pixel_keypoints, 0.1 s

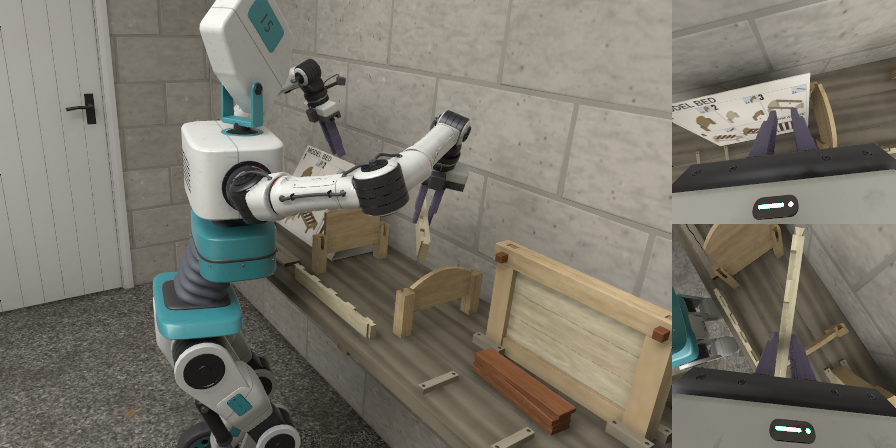R 209 -14 1356, -15 73 66, 97 23 -4, 20. L 6 -224 1712, 33 79 52, 48 34 -81, 26. Base. Camera 731, 4 -93 -36

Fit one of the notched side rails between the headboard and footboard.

R598432499581489499588492499 L488338499 B502500523
